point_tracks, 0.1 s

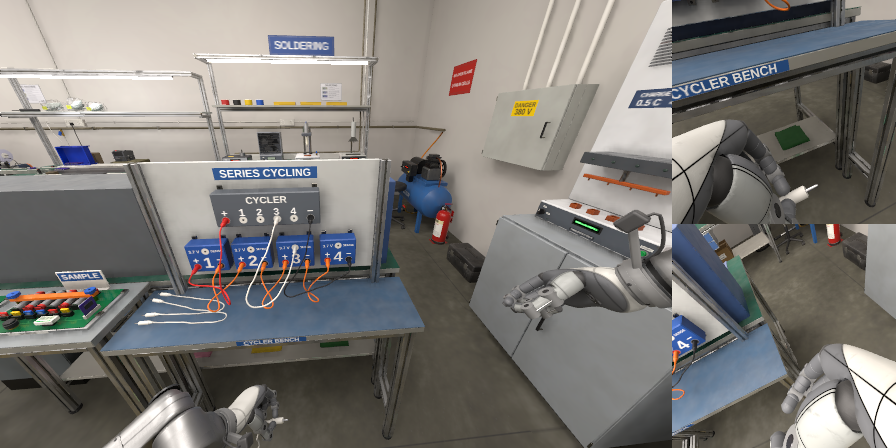R 314 149 403, -82 53 24, 34 10 93, 10, tips 17 32 122, 18 70 124, 7 47 80, -11 44 72. L -152 488 556, 42 81 40, 2 44 -90, 0, tips 18 -40 123, 20 -60 123, 7 -48 71, -11 -46 63. Base. Camera 1339, 0 -90 -44
0: (581.4, 274.5, 0.374)
1: (512.7, 307.9, 0.389)
2: (506.1, 303.8, 0.417)
3: (0.017, 0.032, 0.122)
4: (0.018, 0.070, 0.124)
5: (0.007, 0.047, 0.080)
6: (-0.011, 0.044, 0.072)
10: (245.4, 395.6, 0.507)
11: (272.6, 424.9, 0.547)
12: (274.5, 415.0, 0.565)
13: (0.018, -0.040, 0.123)
14: (0.020, -0.060, 0.123)
15: (0.007, -0.048, 0.071)
16: (-0.011, -0.046, 0.063)
base: (0.000, 0.000, 0.000)

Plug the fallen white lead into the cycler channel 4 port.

0: (581.3, 274.4, 0.374)
1: (512.7, 307.9, 0.389)
2: (506.1, 303.8, 0.417)
3: (0.017, 0.031, 0.122)
6: (-0.011, 0.044, 0.071)
10: (245.3, 395.6, 0.507)
11: (272.6, 424.8, 0.546)
12: (274.4, 414.9, 0.564)
13: (0.018, -0.045, 0.121)
14: (0.019, -0.056, 0.121)
